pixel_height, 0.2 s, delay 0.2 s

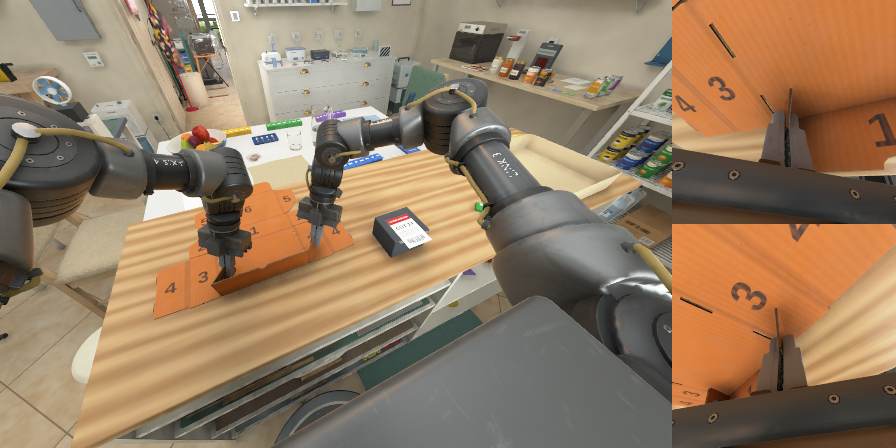R -60 501 413, -18 93 -31, 95 8 -30, 2. L -280 502 316, -16 94 -31, 97 8 -25, 2. Base. Head -24 46. Camera 548, 0 72 69, 100 0 0

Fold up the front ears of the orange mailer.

R313241044502492499499 L230271043500522504498 B500500500
